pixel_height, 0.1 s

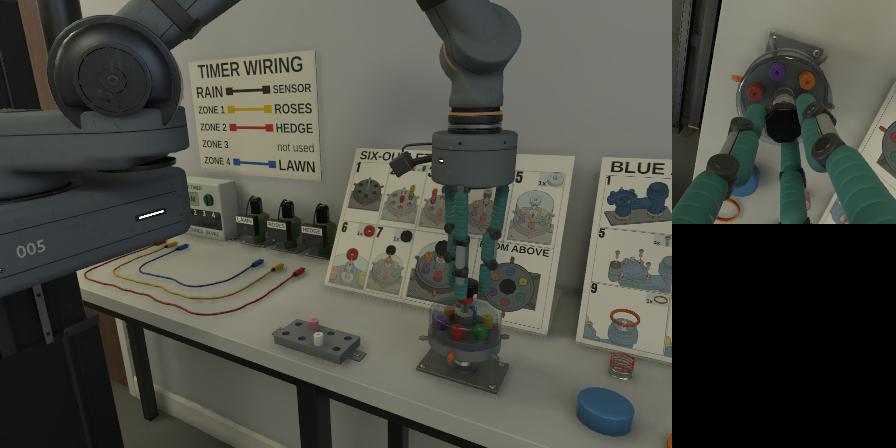R 165 255 563, -1 100 0, -46 0 89, 31. Base. Camera 388, -1 28 96, 100 4 0

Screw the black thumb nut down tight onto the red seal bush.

R465281134500555500498 B500500500
